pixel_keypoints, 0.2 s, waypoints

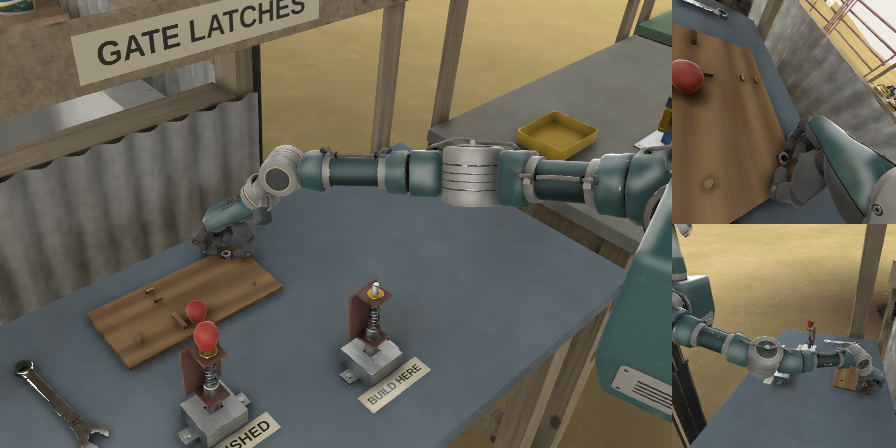R -207 62 1260, -6 79 61, -100 -9 3, 17, tips 17 24 106, 17 69 108, 6 43 74, -10 40 66, -21 39 59. Base. Camera 837, 5 -79 -61

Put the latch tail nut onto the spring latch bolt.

R387470501397549501382547500t501505500i500495500m500500500r500500500l500500500 B500500500
